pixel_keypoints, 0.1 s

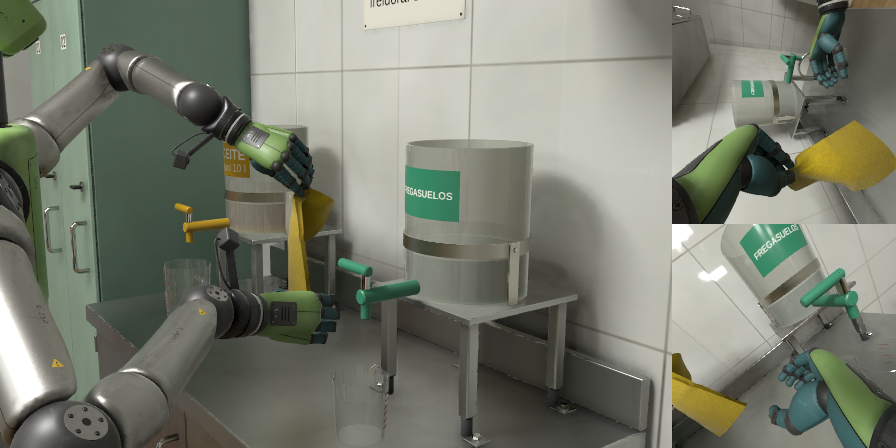R -48 129 1155, 10 13 99, 99 2 -11, 36, tips 15 21 124, 21 72 125, 4 73 126, -12 73 122, -27 75 109. L -65 -63 1294, 58 60 56, -61 -14 78, 0, tips 15 -37 125, 21 -51 126, 4 -49 126, -12 -47 122, -27 -49 109. Camera 481, -1 -98 -18

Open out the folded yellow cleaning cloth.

R457619500449620500488622500t500500500i500500500m500500500r500500500l500500500 Lt502479492i498510496m501506496r500500500l500499500
